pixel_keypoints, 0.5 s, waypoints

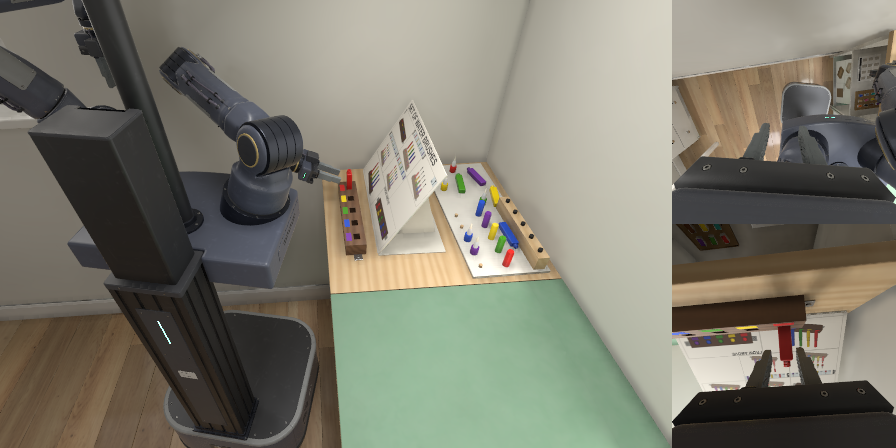R 1 -153 1242, 91 27 31, -6 -66 75, 34. L -543 -356 989, 2 75 66, 99 9 -14, 40. Base. Camera 806, -2 -74 -67

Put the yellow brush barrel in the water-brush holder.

R479376442507424430514406436 L265212500296289500274287500 B500500500
